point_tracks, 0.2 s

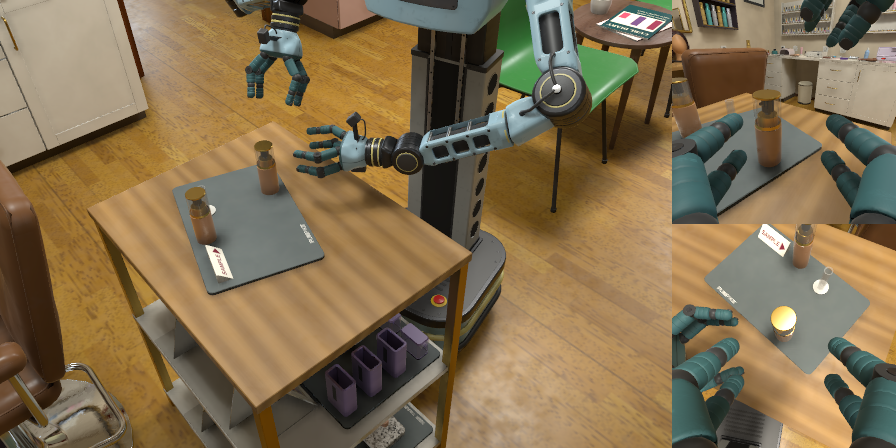R -130 -271 1310, -17 96 23, -91 -24 35, 74, tips 19 -45 131, 19 45 131, -19 46 131, -19 -46 131. L -60 -158 1323, -95 -7 30, 27 -65 71, 70, tips 18 43 131, 19 -43 131, -19 -43 131, -19 43 131. Base. Camera 1647, -5 -75 -66
0: (282.1, 36.3, 1.283)
1: (293.3, 98.5, 1.294)
2: (254.4, 90.9, 1.327)
3: (0.019, -0.045, 0.131)
4: (0.019, 0.045, 0.131)
5: (-0.019, 0.046, 0.131)
6: (-0.019, -0.046, 0.131)
10: (361.2, 150.7, 1.287)
11: (313.1, 137.1, 1.355)
12: (300.4, 160.8, 1.291)
13: (0.018, 0.043, 0.131)
14: (0.019, -0.043, 0.131)
15: (-0.019, -0.043, 0.131)
16: (-0.019, 0.043, 0.131)
base: (0.000, 0.000, 0.000)

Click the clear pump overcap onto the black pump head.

done
